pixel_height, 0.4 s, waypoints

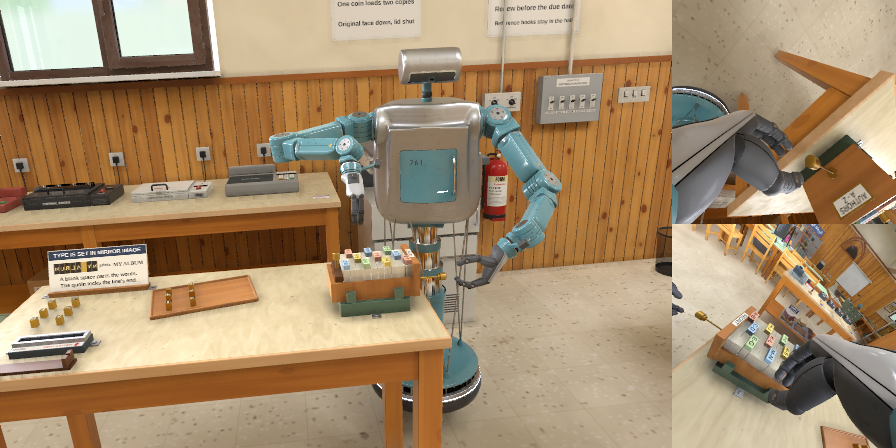R 48 428 1421, 2 100 -1, -3 -1 -100, 18, tips 15 30 124, 21 63 126, 4 63 125. L 332 571 1324, -100 -3 -6, 3 -100 -3, 35, tips 15 -22 124, 24 -72 126, 6 -72 125. Base. Camera 631, -1 30 96, 100 5 0

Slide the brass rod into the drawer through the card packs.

R358218204500500500501t500500500i500500500m500500500 L456274058506495497501t500501500i500500500m500500500
